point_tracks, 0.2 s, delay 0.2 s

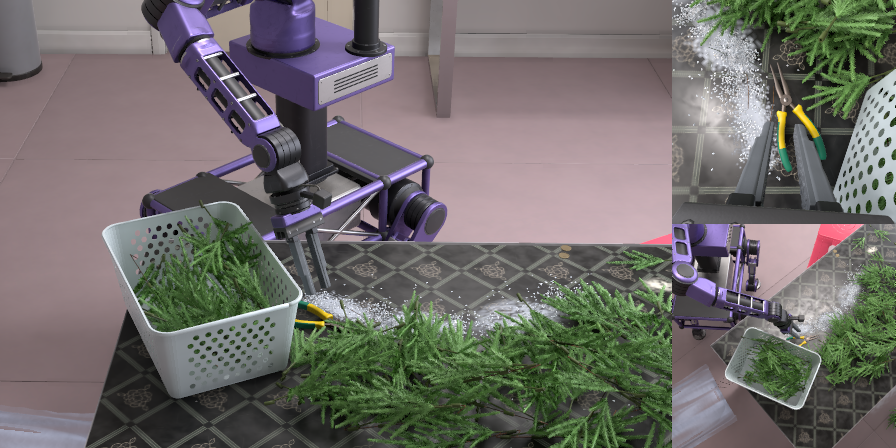R -33 105 1876, 28 94 19, -75 34 -56, 22. Camera 1118, 0 -86 -51
0: (296.1, 218.1, 1.853)
1: (325.1, 279.1, 1.888)
2: (306.5, 288.1, 1.864)

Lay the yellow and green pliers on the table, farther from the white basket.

0: (297.3, 239.7, 1.877)
1: (326.0, 299.5, 1.911)
2: (307.6, 308.6, 1.888)
